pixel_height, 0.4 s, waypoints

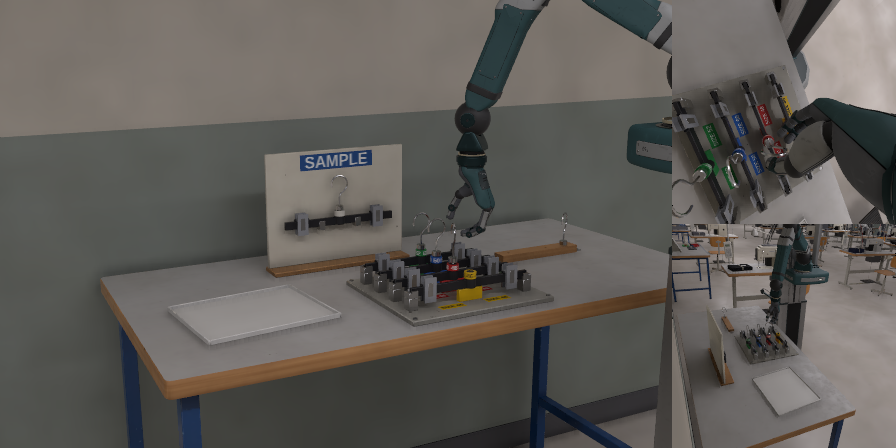R 270 421 1780, -47 80 37, 63 60 -49, 36, tips 15 21 124, 21 72 125, 4 72 125. Base. Camera 593, 0 23 97, 100 1 0

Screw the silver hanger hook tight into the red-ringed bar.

R459223169500494500500t500499500i500500500m500499500 B499500500
